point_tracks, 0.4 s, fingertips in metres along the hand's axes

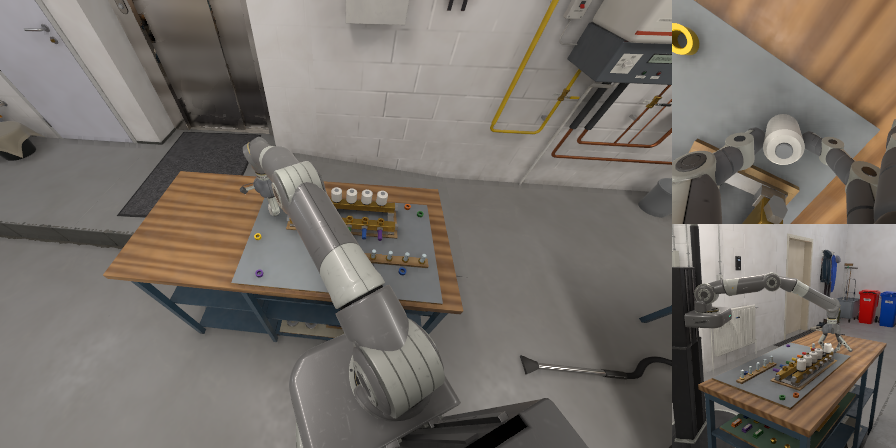R -269 -75 1109, -1 61 79, -41 -73 55, 39, tips 0 -33 176, 30 119 162, 0 30 178, -30 122 160. Base. Head -22 51. Camera 861, 0 -63 -77
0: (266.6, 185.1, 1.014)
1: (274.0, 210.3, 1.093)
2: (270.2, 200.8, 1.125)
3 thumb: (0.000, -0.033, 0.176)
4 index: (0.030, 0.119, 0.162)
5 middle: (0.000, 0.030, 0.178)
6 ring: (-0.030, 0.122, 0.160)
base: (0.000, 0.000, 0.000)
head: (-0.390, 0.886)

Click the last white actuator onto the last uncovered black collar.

0: (265.4, 180.8, 0.997)
1: (272.4, 205.2, 1.080)
2: (269.7, 198.5, 1.103)
3 thumb: (0.000, -0.007, 0.166)
4 index: (0.030, 0.110, 0.168)
5 middle: (0.000, -0.009, 0.161)
6 ring: (-0.030, 0.110, 0.169)
